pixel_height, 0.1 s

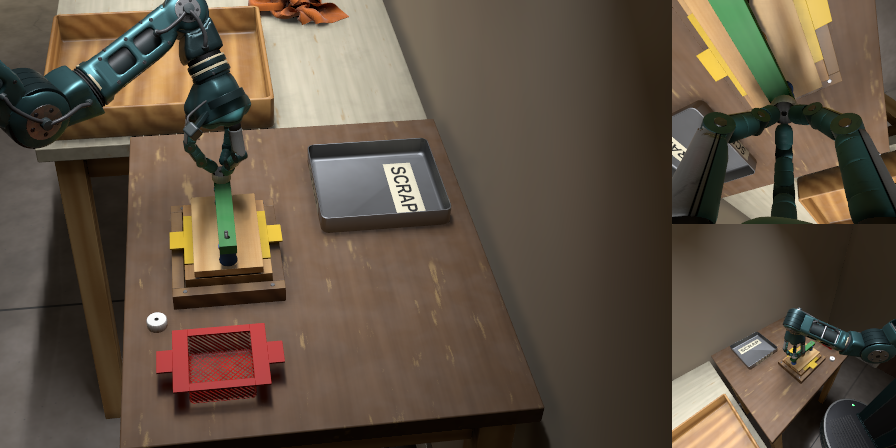R -160 925 1253, 0 100 1, -68 -1 74, 11, tips 0 -14 152, 12 7 152, -12 7 152. Base. Camera 1061, 1 64 77, 100 -2 0

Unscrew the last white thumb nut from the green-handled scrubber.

R219166129500439501501t500499500i500500501m499500501
